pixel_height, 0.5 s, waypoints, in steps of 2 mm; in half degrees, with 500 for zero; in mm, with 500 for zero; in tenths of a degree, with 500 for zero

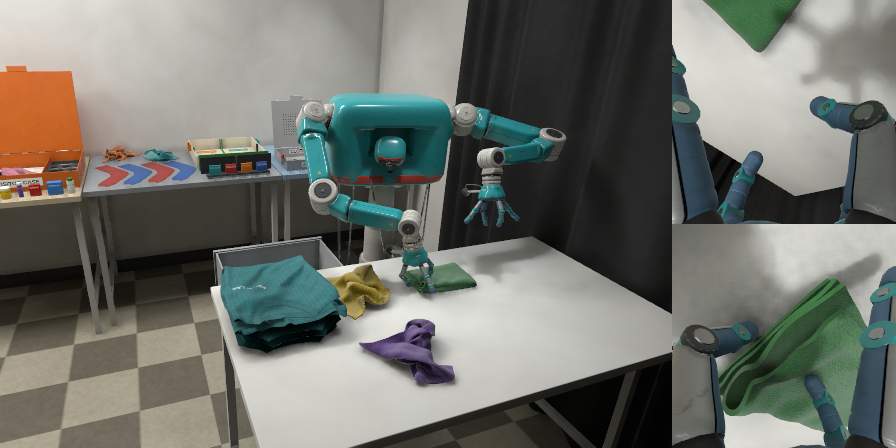R 296 795 1440, 22 97 8, 90 -24 35, 59, tips 0 -36 123, 90 0 114, 0 36 123, -97 0 108. L 538 618 1520, 6 94 -33, -26 34 90, 60, tips 0 37 123, 95 0 110, 0 -37 123, -95 0 110. Base. Camera 1615, 1 39 92, 100 -3 0

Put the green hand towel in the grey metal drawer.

R417279409500500500481t500502500i506500495m500498500r500500500 L491222499500500500501t500500500i502500498m500500500r498500499 B500500500
